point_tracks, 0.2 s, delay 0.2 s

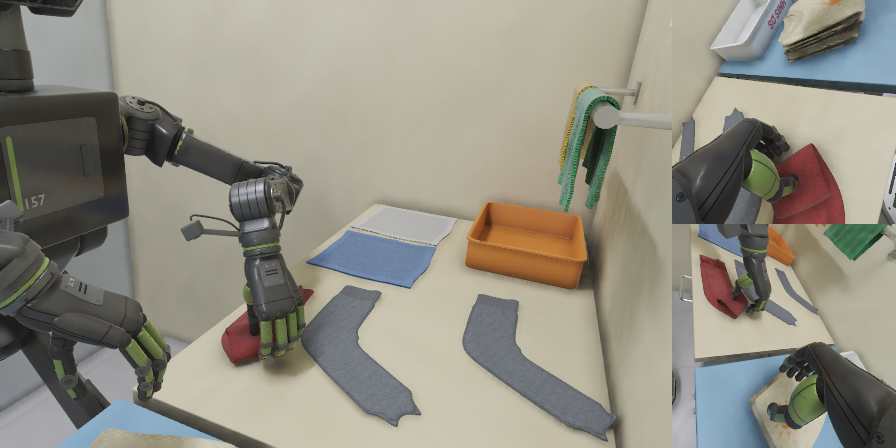R -241 170 519, -4 94 34, 93 -9 36, 48, tips 15 15 124, 21 78 126, 4 78 125, -13 79 121, -27 81 109. L -121 185 771, -16 85 50, -49 -50 71, 36, tips 15 -22 124, 21 -73 125, 4 -73 125, -13 -73 122, -28 -75 109. Base. Camera 1293, 5 -94 -34
0: (97.4, 281.2, 0.478)
1: (75.7, 388.2, 0.506)
2: (145.2, 375.0, 0.531)
3: (0.015, 0.015, 0.124)
4: (0.021, 0.078, 0.126)
5: (0.004, 0.078, 0.125)
6: (-0.013, 0.079, 0.121)
7: (-0.027, 0.081, 0.109)
10: (265.8, 279.0, 0.711)
11: (253.0, 327.1, 0.791)
12: (266.4, 350.8, 0.751)
13: (0.015, -0.022, 0.124)
14: (0.021, -0.073, 0.125)
15: (0.004, -0.073, 0.125)
16: (-0.013, -0.073, 0.122)
17: (-0.028, -0.075, 0.109)
base: (0.000, 0.000, 0.000)

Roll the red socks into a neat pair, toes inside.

0: (97.5, 281.4, 0.478)
1: (75.8, 388.3, 0.506)
2: (145.4, 375.2, 0.531)
4: (0.021, 0.078, 0.125)
5: (0.004, 0.079, 0.125)
7: (-0.028, 0.081, 0.109)
10: (266.0, 286.4, 0.714)
11: (253.2, 333.6, 0.794)
12: (266.5, 357.5, 0.754)
13: (0.015, -0.021, 0.124)
14: (0.021, -0.072, 0.125)
16: (-0.012, -0.072, 0.121)
17: (-0.027, -0.075, 0.109)
